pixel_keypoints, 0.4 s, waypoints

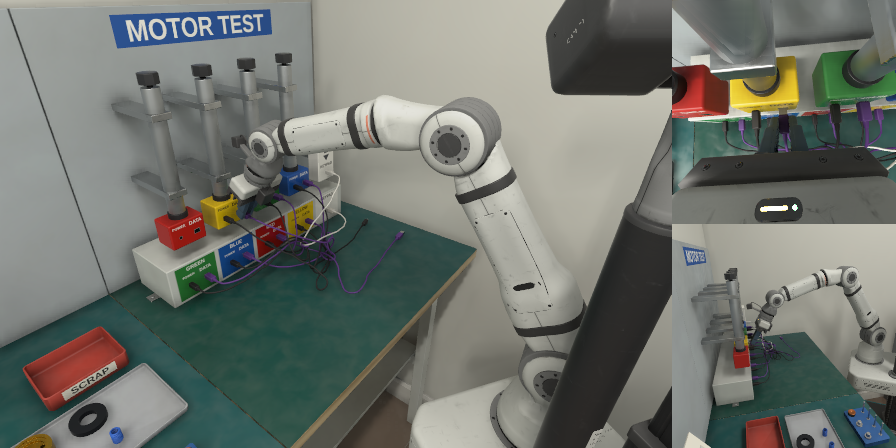R -213 -30 955, -39 59 71, 63 -39 67, 14. Base. Camera 616, 0 -87 -49

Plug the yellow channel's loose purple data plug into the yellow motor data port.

R419426507402479511409474501 B501500500
